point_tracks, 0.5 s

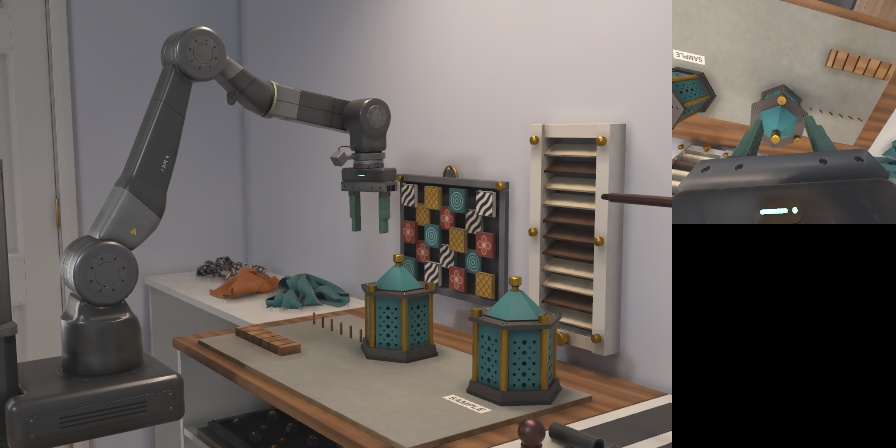R 70 5 1710, 3 99 11, -77 -5 63, 60. Base. Camera 1325, -1 -99 -12
0: (367.7, 167.1, 1.697)
1: (384.6, 226.4, 1.685)
2: (353.7, 224.3, 1.736)
base: (0.000, 0.000, 0.000)

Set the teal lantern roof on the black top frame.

0: (343.5, 158.5, 1.666)
1: (360.3, 218.9, 1.654)
2: (329.6, 216.9, 1.705)
